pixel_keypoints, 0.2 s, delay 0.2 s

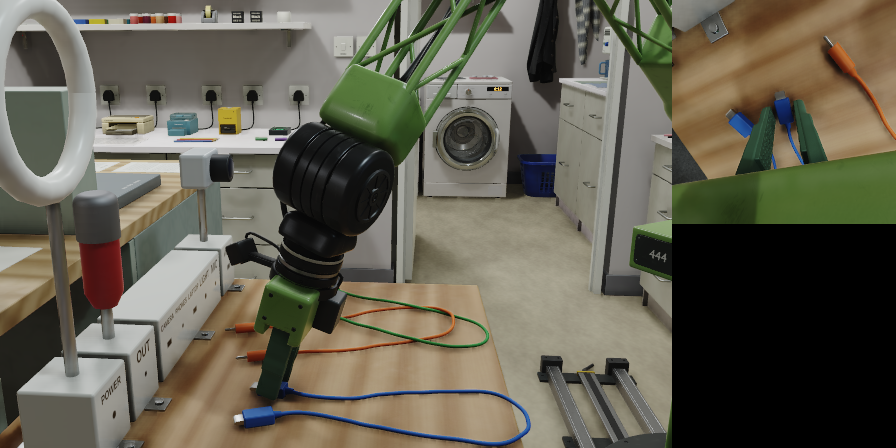R -68 175 741, -28 90 33, 26 -26 93, 26. Camera 369, -1 -97 -26

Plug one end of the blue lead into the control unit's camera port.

R464604502
